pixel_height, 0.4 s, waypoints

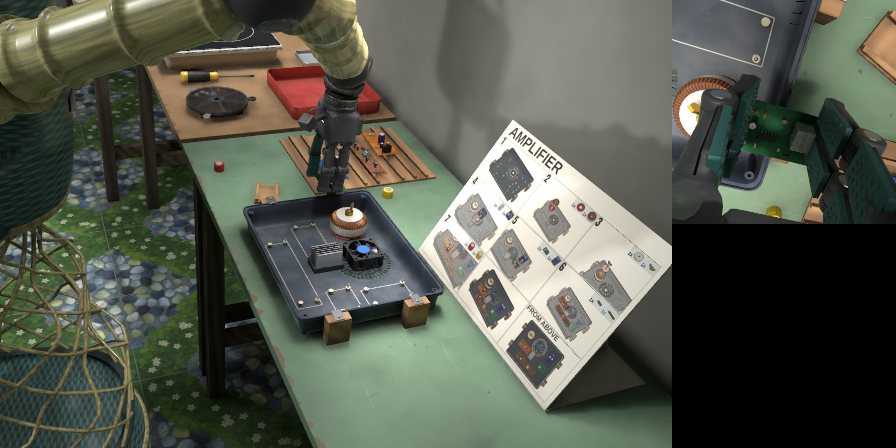R 36 723 1254, -11 99 -3, -37 -1 93, 47. Base. Camera 822, 4 55 83, 100 -8 0

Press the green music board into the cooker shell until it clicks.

R332215098502500494494 B500500500
